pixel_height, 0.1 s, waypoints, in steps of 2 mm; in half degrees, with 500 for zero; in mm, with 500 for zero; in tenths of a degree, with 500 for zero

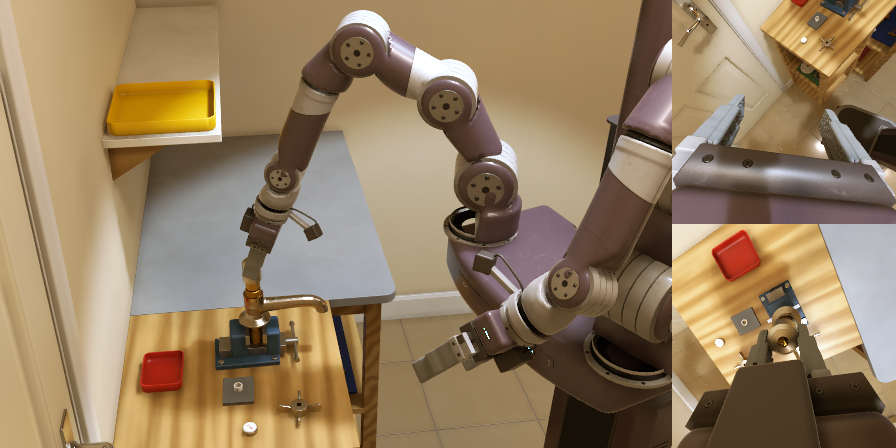R -156 875 1286, -30 95 5, 16 0 99, 35. L 151 721 828, -62 74 25, 68 36 63, 94. Base. Camera 1871, 0 52 86, 100 0 0

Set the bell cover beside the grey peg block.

R251239528501499499490 L447363575500500500500 B500500500
